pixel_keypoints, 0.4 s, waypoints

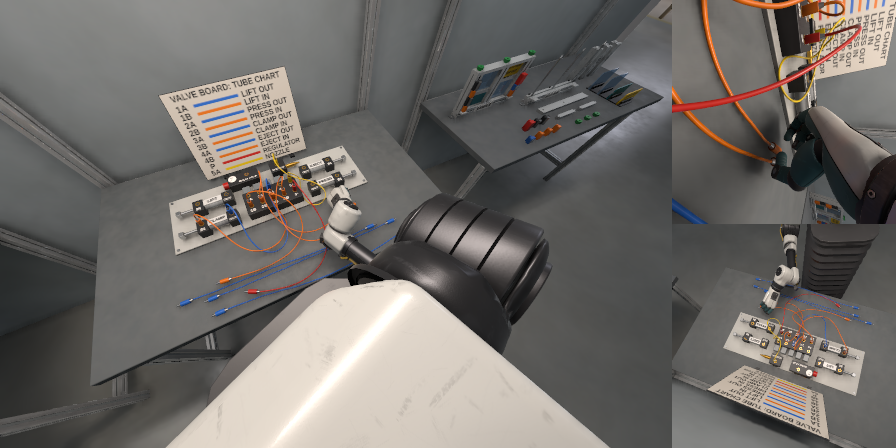R 39 -69 818, 47 5 88, -65 -66 38, 9, tips 18 29 106, 18 65 107, 6 43 74, -10 40 66, -21 39 59. Base. Head -45 60. Camera 695, 0 -50 -87

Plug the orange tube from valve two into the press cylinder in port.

R496467503511473511507468505t500500500i500499500m500500500r500500499l500500500 B500500500
